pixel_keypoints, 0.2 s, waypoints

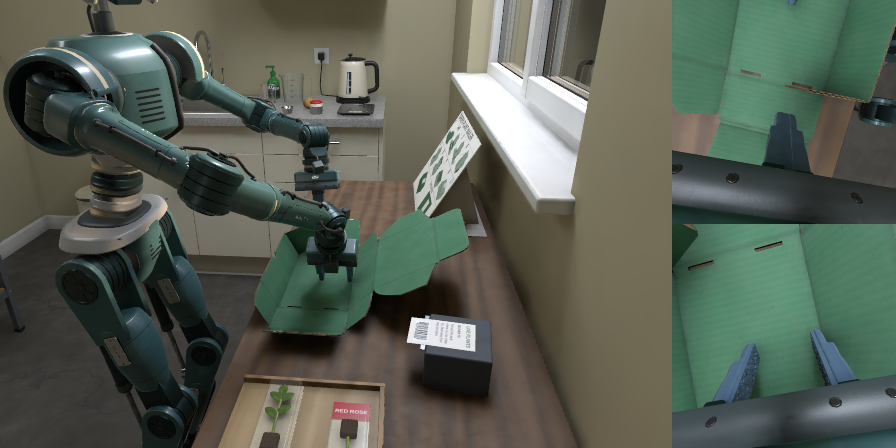R 0 121 1189, 8 62 78, 99 3 -12, 56. L -42 -17 1310, 7 99 14, -99 5 14, 0. Base. Camera 618, -2 -91 -41

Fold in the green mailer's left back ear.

R495535502481578502516581502 L513418499515485513526483511 B500501500
